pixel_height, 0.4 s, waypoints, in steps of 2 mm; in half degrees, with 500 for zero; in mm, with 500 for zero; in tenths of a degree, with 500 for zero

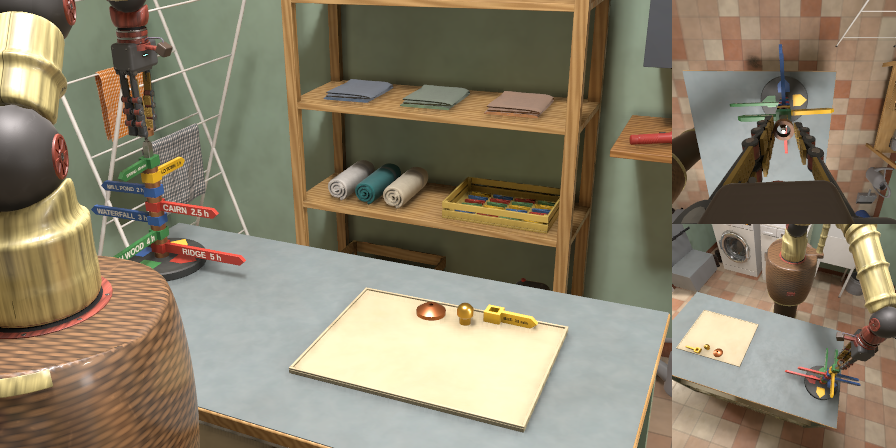R -433 464 1679, 0 100 -1, 42 1 91, 32. Base. Camera 1619, -2 39 92, 100 4 0

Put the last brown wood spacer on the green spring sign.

R143128572500500500498 B500500500
